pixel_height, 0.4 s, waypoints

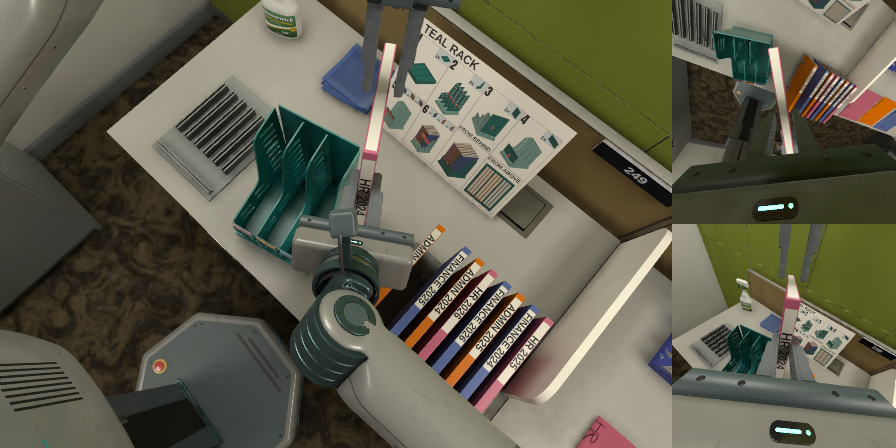R 39 582 220, 15 58 80, 98 0 -18, 18. L 61 516 332, -6 94 -34, 98 -1 -19, 30. Camera 1139, 0 96 27, 100 0 0

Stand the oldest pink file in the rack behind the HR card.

R364181558501500500483 L380093603500500500500
